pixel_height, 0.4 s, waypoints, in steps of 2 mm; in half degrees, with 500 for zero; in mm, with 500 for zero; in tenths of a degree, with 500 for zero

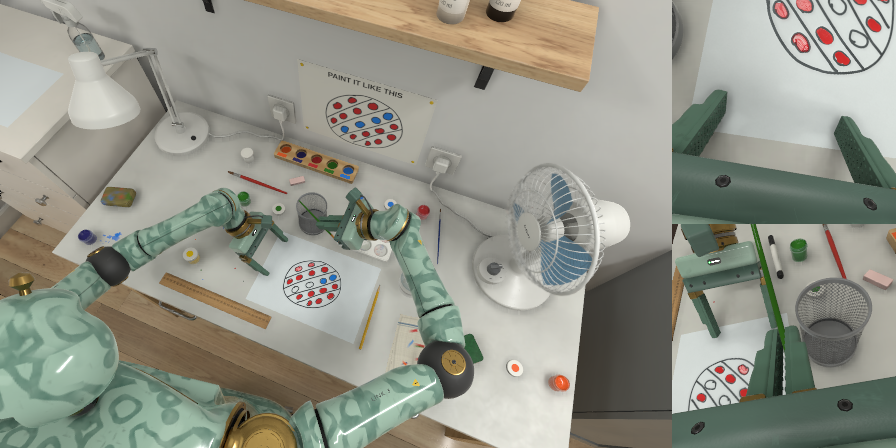R -23 814 421, -78 55 31, 37 -1 93, 5. L -157 933 386, 50 84 -22, -41 0 -91, 96. Base. Camera 1700, 1 89 46, 100 -1 0

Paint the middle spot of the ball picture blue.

R353191452512548519496 L273254380500500501501 B500500500
